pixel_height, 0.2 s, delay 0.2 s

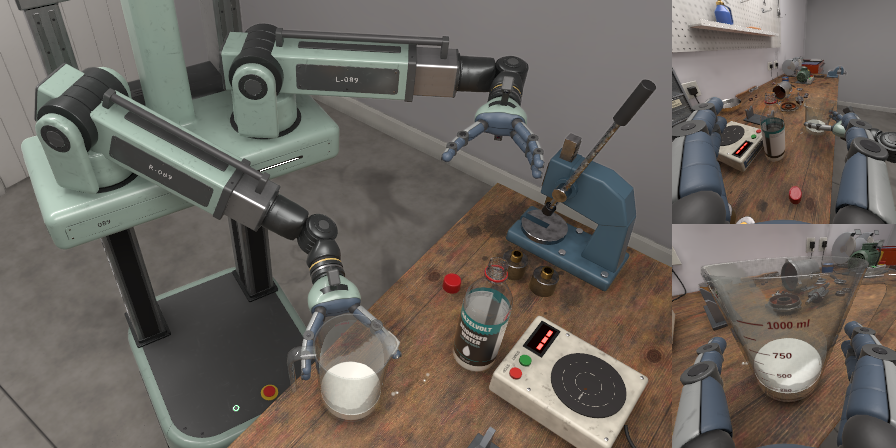R 27 880 576, 23 20 -95, -97 0 -24, 126, tips 0 -75 146, 12 74 147, -12 74 147. L 265 669 827, -29 7 -96, -95 7 29, 126, tips 0 75 145, 12 -74 147, -12 -74 147. Camera 954, 0 70 71, 100 0 0

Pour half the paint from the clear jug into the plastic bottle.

R344321088502500500500t500499500i500500500m500500500 L492159285
